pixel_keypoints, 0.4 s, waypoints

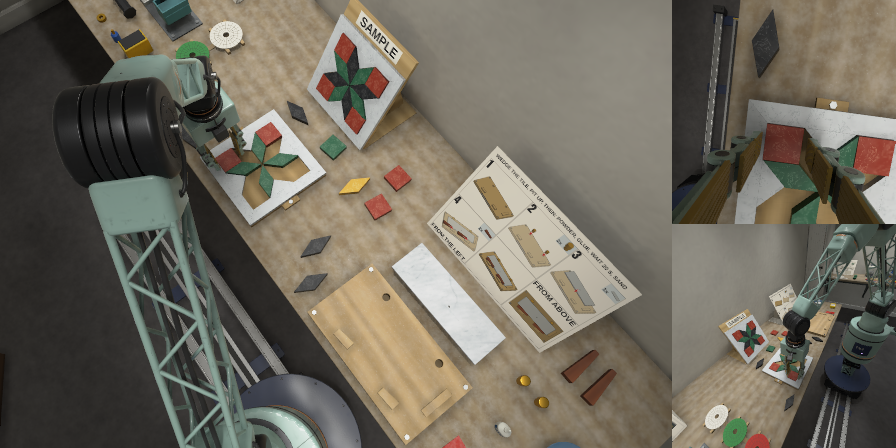R -295 -187 1352, 1 33 94, 80 -57 19, 63. Base. Camera 1272, -1 -33 -94

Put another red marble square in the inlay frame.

R407357476401406478430377479 B500500500
